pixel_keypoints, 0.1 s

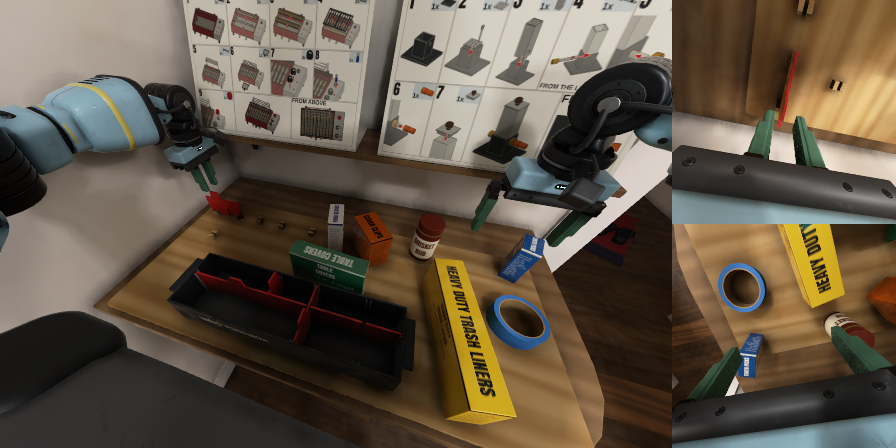R 310 12 389, 0 72 70, -95 -21 21, 110. L -353 -113 628, 0 71 70, -30 67 -68, 24. Base. Camera 478, 0 -72 -70

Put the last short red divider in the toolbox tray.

R725417500 L355379504
